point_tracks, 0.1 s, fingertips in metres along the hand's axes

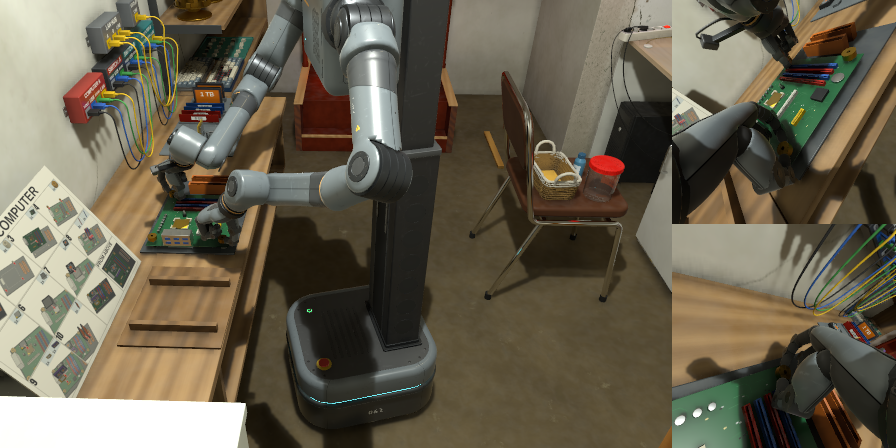R -432 -78 1517, 0 80 60, -62 -47 63, 8, tips 18 29 108, 25 63 109, 6 44 69, -13 41 62. L -275 42 1354, -1 81 59, 89 27 -36, 8, tips 17 -29 107, 25 -62 109, 6 -45 65, -13 -42 57. Base. Camera 872, 0 -80 -60
0: (166.0, 154.9, 1.445)
1: (176.4, 196.1, 1.508)
2: (171.8, 191.5, 1.526)
3 thumb: (0.018, 0.029, 0.108)
4 index: (0.025, 0.063, 0.109)
5 middle: (0.006, 0.044, 0.069)
6 ring: (-0.013, 0.041, 0.062)
10: (214.3, 198.9, 1.283)
11: (225.2, 242.1, 1.349)
12: (215.6, 238.9, 1.359)
13 thumb: (0.017, -0.029, 0.107)
14 index: (0.025, -0.062, 0.109)
15 middle: (0.006, -0.045, 0.065)
16 ring: (-0.013, -0.042, 0.057)
base: (0.000, 0.000, 0.000)

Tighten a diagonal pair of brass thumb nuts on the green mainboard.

0: (165.8, 154.9, 1.445)
1: (177.2, 196.1, 1.508)
2: (170.5, 191.6, 1.526)
3 thumb: (0.018, 0.026, 0.108)
4 index: (0.025, 0.065, 0.109)
5 middle: (0.006, 0.044, 0.068)
10: (214.4, 198.8, 1.284)
11: (226.3, 241.7, 1.351)
12: (214.7, 239.2, 1.358)
13 thumb: (0.017, -0.027, 0.107)
14 index: (0.025, -0.065, 0.109)
16 ring: (-0.014, -0.042, 0.057)
